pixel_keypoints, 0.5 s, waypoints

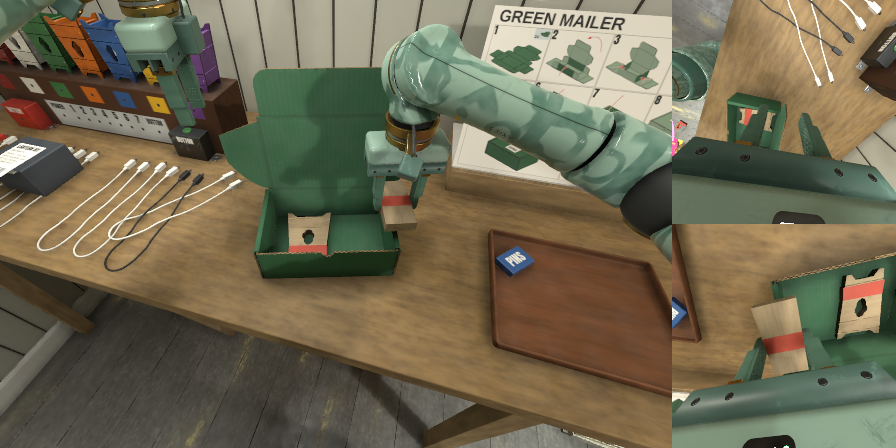R 100 -39 493, 0 66 75, -100 5 -4, 49. L -217 -174 439, 0 66 75, -3 -75 66, 44. Base. Head 0 49. Camera 467, 0 -66 -75

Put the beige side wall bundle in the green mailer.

R527373527539463523504465523 L317182499361311499349342499 B500500500 E499501
